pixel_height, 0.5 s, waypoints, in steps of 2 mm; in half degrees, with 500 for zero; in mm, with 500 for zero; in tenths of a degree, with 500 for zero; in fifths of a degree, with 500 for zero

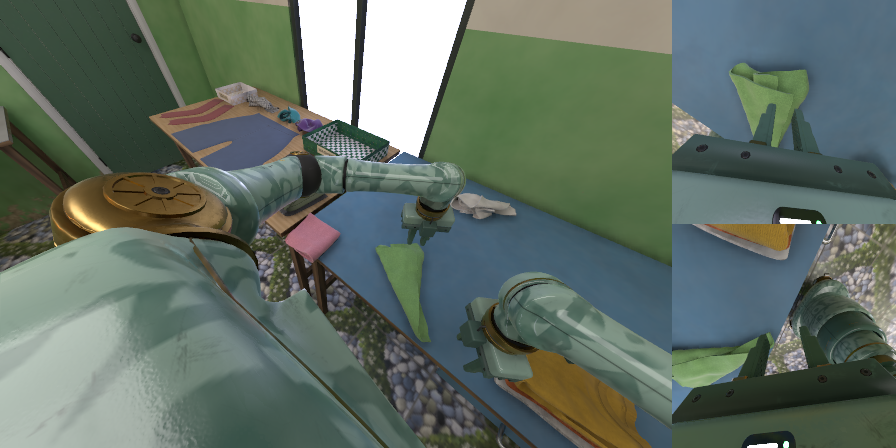R 254 488 100, -1 100 -2, -12 -2 -99, 43. L 221 493 373, 3 100 5, 99 -3 -14, 24. Base. Head 52 49. Camera 1377, 0 75 66, 100 0 0

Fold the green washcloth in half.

R438329432501484500500 L414234437497481500496 B500500500
